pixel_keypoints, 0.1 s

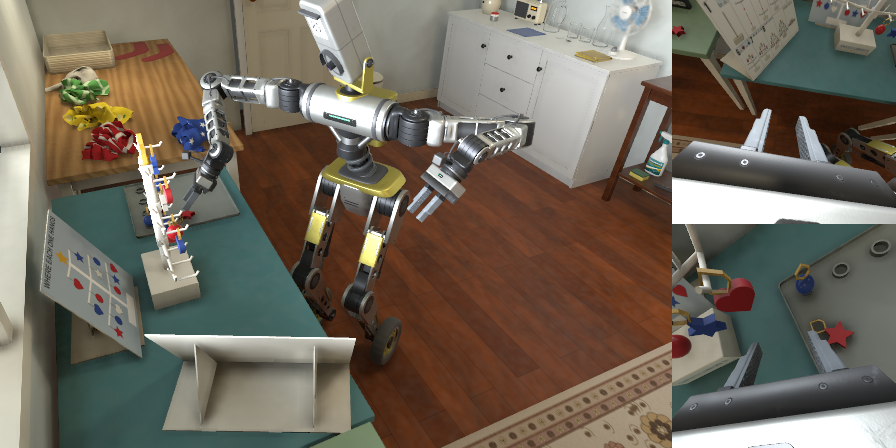R -495 -73 1656, -60 77 22, -23 -43 87, 65. L 209 -31 1276, -65 75 16, -39 -50 77, 36. Base. Camera 1026, 2 -82 -58

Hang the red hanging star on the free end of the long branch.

R361414507350469519350451515 L611428500 B500500500
